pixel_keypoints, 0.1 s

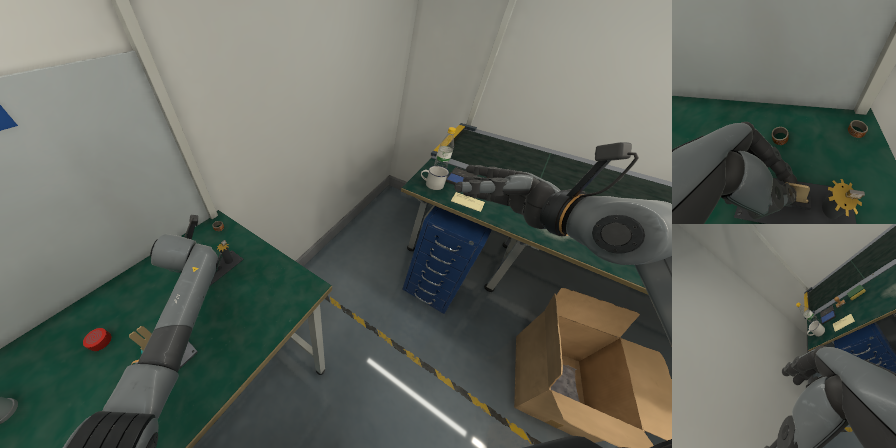R 237 -77 489, -85 -20 49, 53 -30 80, 96, tips 17 -13 122, 29 106 123, 6 107 125, -18 107 121. L -397 106 809, 30 29 91, 95 -4 -30, 0, tips 16 -39 123, 24 -51 125, 6 -44 74, -13 -40 65. Base. Head -10 45. Camera 726, 0 -71 -70

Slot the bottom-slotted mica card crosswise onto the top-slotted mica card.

R712449500t500500500 L332540500t502490496i499510496m500500497r500500497 B500500500
